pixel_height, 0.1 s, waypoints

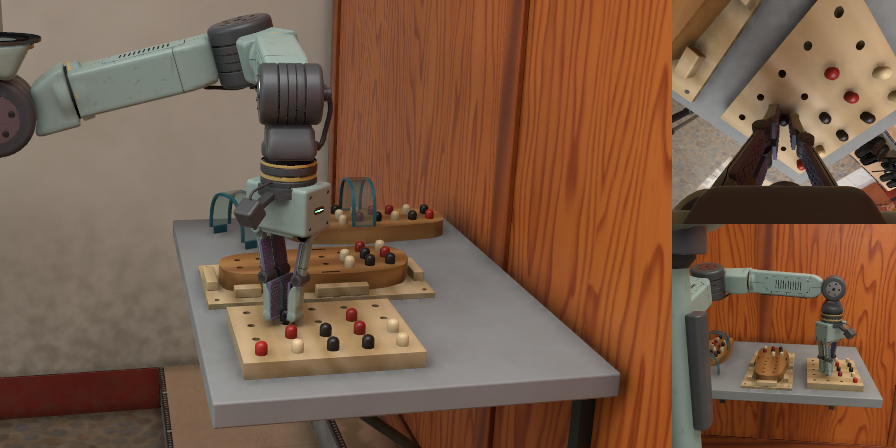R -45 420 1069, 0 100 0, 83 0 -55, 11. Camera 465, 1 29 96, 100 -3 0

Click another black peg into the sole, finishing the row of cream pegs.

R286293057500500500489
